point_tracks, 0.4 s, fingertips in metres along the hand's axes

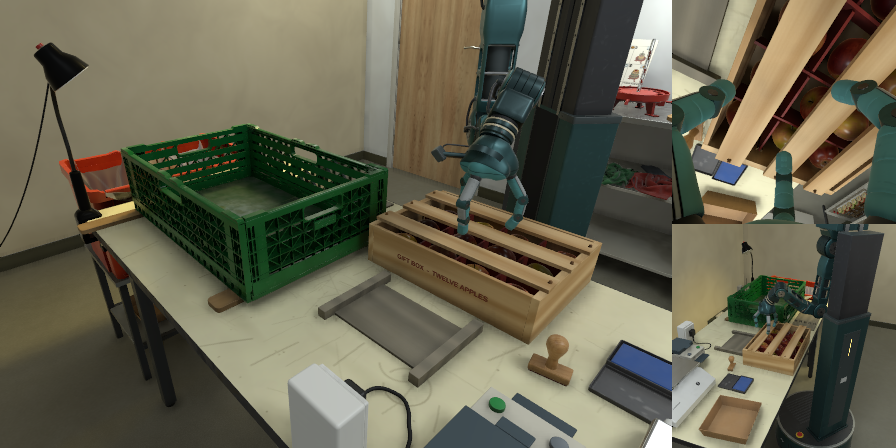R 278 -11 827, 0 90 45, 74 -30 61, 95, tips 0 -57 152, 48 28 152, -48 28 153. Base. Camera 532, 0 -89 -45
0: (489.0, 157.3, 0.774)
1: (462.1, 226.2, 0.792)
2: (494.1, 208.9, 0.862)
3 thumb: (0.000, -0.057, 0.152)
4 index: (0.048, 0.028, 0.152)
5 middle: (-0.048, 0.028, 0.153)
base: (0.000, 0.000, 0.000)

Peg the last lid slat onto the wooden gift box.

0: (494.4, 119.3, 0.768)
1: (466.5, 190.0, 0.786)
2: (499.5, 174.7, 0.859)
3 thumb: (0.000, -0.058, 0.152)
4 index: (0.051, 0.029, 0.152)
5 middle: (-0.050, 0.029, 0.152)
